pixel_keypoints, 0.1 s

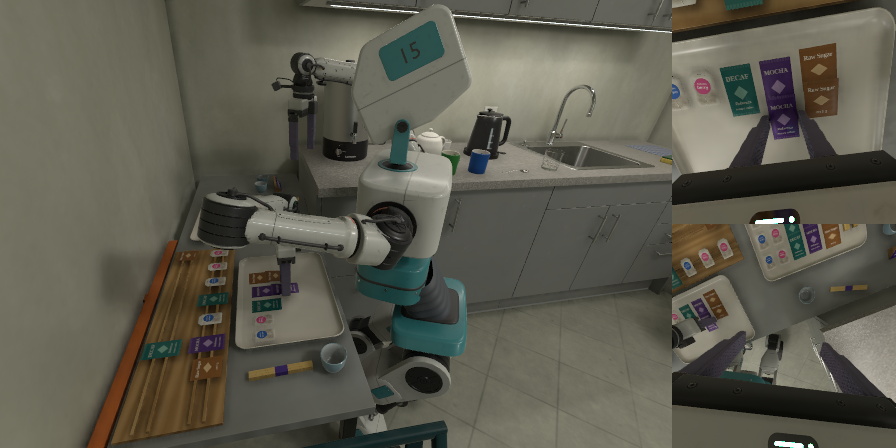R -110 -245 1106, -5 88 48, 31 -44 84, 128. L -149 179 976, -5 88 48, -22 -47 85, 50. Base. Camera 650, 5 -88 -48

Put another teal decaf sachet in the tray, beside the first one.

L446530486 B500500500
